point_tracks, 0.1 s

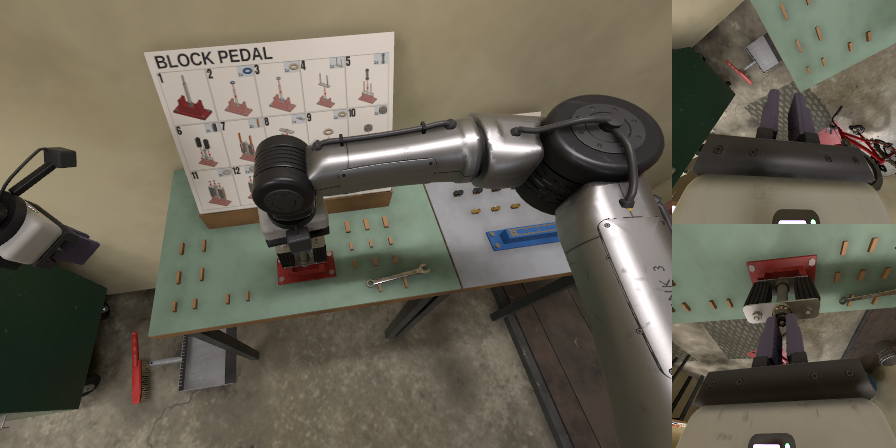R -62 30 507, 1 50 86, 97 -22 12, 9. L -386 35 443, 9 36 93, 85 46 -26, 15. Base. Head -8 60. Camera 605, 0 -50 -87
0: (289.4, 200.5, 0.404)
1: (290.6, 242.2, 0.506)
2: (307.5, 238.4, 0.509)
10: (-19.6, 215.0, 0.332)
11: (84.2, 251.8, 0.439)
12: (69.6, 240.6, 0.448)
base: (0.000, 0.000, 0.000)
head: (-0.144, 1.049)

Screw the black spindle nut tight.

0: (284.4, 199.8, 0.404)
1: (287.5, 237.5, 0.510)
2: (302.6, 241.5, 0.506)
10: (-20.4, 214.7, 0.332)
11: (83.6, 251.6, 0.439)
12: (69.1, 240.3, 0.448)
